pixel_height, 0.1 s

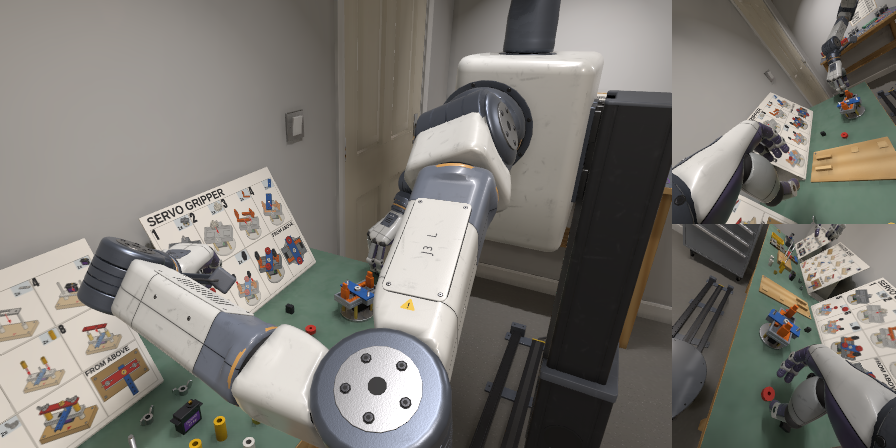R 123 540 980, 0 100 0, -80 0 -60, 34, tips 15 23 124, 24 72 125, 6 71 125, -10 40 66, -22 39 59. L -205 374 588, 3 92 40, -9 40 -91, 40, tips 15 -19 124, 21 -74 125, 4 -74 125, -12 -75 122, -28 -77 109. Base. Camera 596, 0 39 92, 100 1 0

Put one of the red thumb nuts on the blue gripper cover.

R386267052500500500501t500500500i500500500r500500500l501500499 L208296222500500500499t500500500i500501500m500500500r500500500l500499500 B500500500
